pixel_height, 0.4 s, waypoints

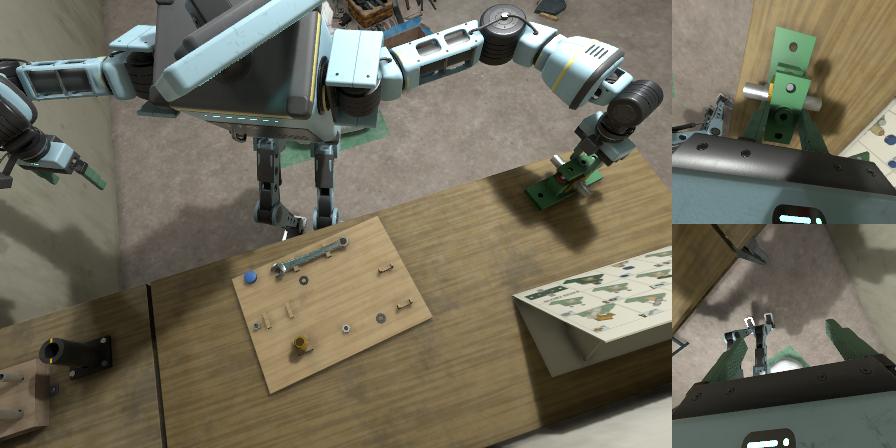R -648 725 461, 0 100 0, -99 0 16, 110. L 538 860 537, 0 100 -1, 44 0 -90, 40. Base. Camera 973, -7 91 42, 100 8 0

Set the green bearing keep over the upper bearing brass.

R075180247 L580164103500500500491 B500500500
